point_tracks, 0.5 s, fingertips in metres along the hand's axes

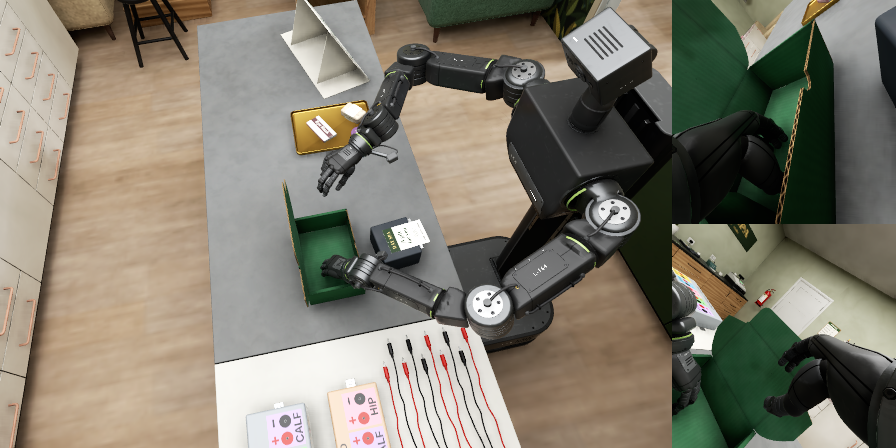R -11 -90 1106, -38 73 57, -65 23 -73, 43, tips 13 12 105, 20 69 105, 5 68 105, -8 34 55, -18 32 50. L 14 142 1238, 4 50 87, 77 53 -34, 46, tips 13 -11 104, 17 -71 105, 3 -69 105, -11 -70 102, -23 -72 92. Base. Camera 1156, -4 -50 -86
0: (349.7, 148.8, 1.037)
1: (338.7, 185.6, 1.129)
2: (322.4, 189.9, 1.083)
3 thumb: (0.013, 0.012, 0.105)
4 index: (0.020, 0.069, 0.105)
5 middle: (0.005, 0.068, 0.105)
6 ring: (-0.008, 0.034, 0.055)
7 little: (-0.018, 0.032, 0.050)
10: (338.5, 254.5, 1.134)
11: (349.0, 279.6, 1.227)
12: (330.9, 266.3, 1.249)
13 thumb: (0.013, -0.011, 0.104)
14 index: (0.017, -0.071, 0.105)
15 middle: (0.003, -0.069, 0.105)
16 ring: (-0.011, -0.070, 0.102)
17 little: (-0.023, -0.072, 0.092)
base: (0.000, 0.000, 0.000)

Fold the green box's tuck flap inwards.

0: (327.3, 162.5, 0.981)
1: (300.1, 196.0, 1.058)
2: (281.6, 188.7, 1.010)
3 thumb: (0.013, 0.011, 0.105)
4 index: (0.020, 0.067, 0.105)
6 ring: (-0.008, 0.033, 0.055)
7 little: (-0.017, 0.032, 0.050)
10: (338.8, 257.0, 1.144)
11: (349.5, 281.8, 1.236)
12: (331.7, 268.8, 1.259)
13 thumb: (0.013, -0.011, 0.105)
14 index: (0.017, -0.069, 0.106)
15 middle: (0.003, -0.068, 0.105)
